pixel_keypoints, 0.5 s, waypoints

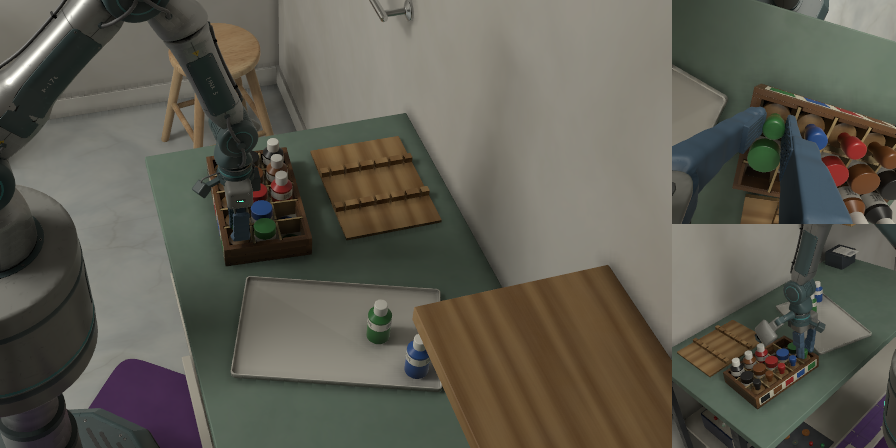R -194 0 1897, -4 68 73, -23 -72 66, 24. Base. Camera 1432, 4 -70 -72

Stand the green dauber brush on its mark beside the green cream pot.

R400435500404513499400485502 B500500500
